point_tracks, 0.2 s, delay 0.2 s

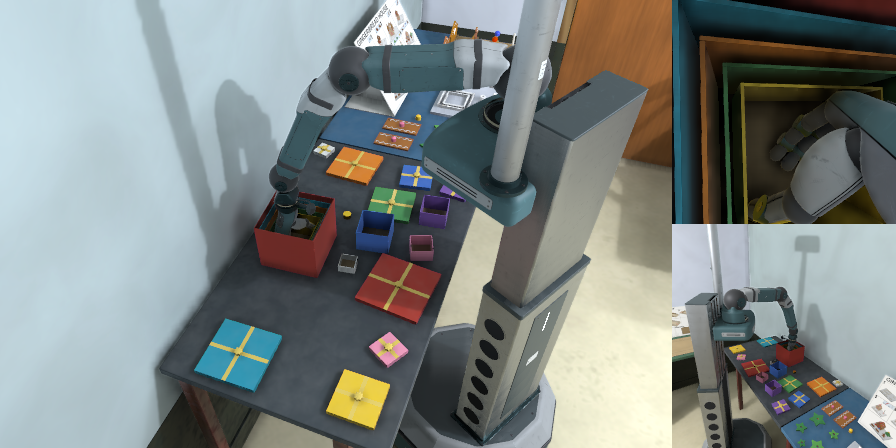R -87 43 1620, 56 35 76, -69 70 18, 39, tips 15 8 125, 21 63 125, 4 63 125. Base. Camera 1213, -4 -70 -71
0: (277.0, 223.7, 1.529)
1: (311.2, 231.1, 1.615)
2: (296.9, 245.9, 1.625)
3: (0.015, 0.008, 0.125)
4: (0.021, 0.063, 0.125)
5: (0.004, 0.063, 0.125)
base: (0.000, 0.000, 0.000)

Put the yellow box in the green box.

0: (276.8, 223.4, 1.529)
1: (309.0, 233.1, 1.616)
2: (299.3, 243.2, 1.623)
3: (0.015, 0.029, 0.124)
5: (0.004, 0.064, 0.125)
